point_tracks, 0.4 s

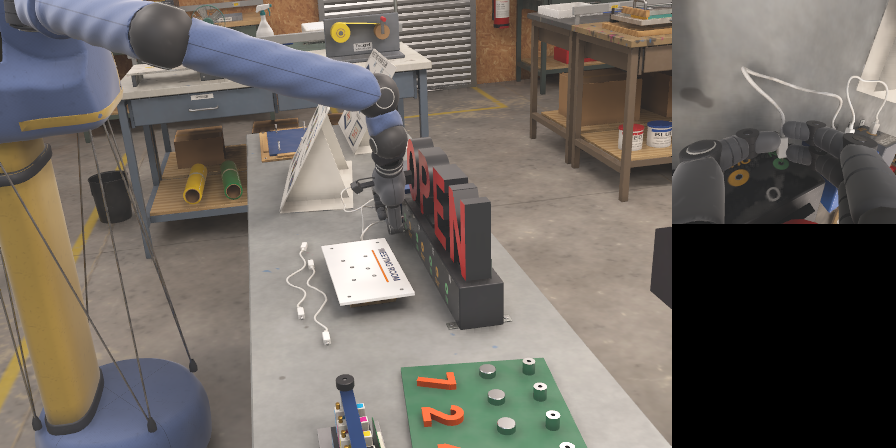R 124 -9 1713, 6 62 79, -18 -77 62, 3, tips 0 -15 158, 15 7 160, -15 14 160. Base. Camera 673, -8 -93 -37
0: (388.2, 185.0, 1.618)
1: (389.7, 222.8, 1.705)
2: (387.4, 215.1, 1.720)
3: (0.000, -0.015, 0.158)
4: (0.015, 0.007, 0.160)
5: (-0.015, 0.014, 0.160)
base: (0.000, 0.000, 0.000)

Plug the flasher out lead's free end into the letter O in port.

0: (391.4, 183.7, 1.621)
1: (392.6, 220.9, 1.709)
2: (390.6, 214.4, 1.721)
3: (0.000, 0.000, 0.149)
4: (0.015, -0.007, 0.152)
5: (-0.015, 0.000, 0.153)
